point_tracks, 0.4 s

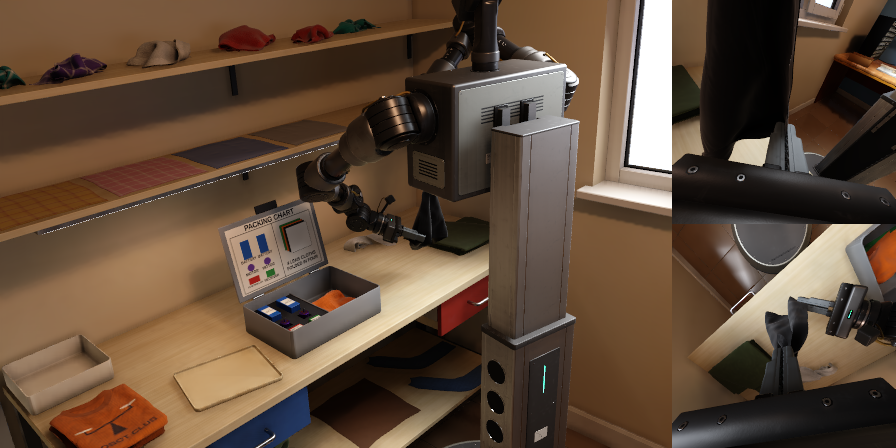R 301 -144 1993, 4 90 44, -95 18 -27, 2. L 269 42 2023, 95 31 5, -7 37 -93, 2. Base. Camera 1746, -7 -93 -36
0: (432.4, 140.1, 1.940)
1: (434.7, 176.3, 1.996)
2: (428.3, 177.4, 1.990)
10: (384.0, 224.5, 2.017)
11: (420.0, 237.6, 2.013)
12: (419.7, 234.9, 2.034)
base: (0.000, 0.000, 0.000)

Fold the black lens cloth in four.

0: (432.8, 140.1, 1.941)
1: (435.2, 176.2, 1.997)
2: (428.7, 177.4, 1.991)
10: (384.4, 224.4, 2.018)
11: (420.4, 237.4, 2.015)
12: (420.0, 234.9, 2.033)
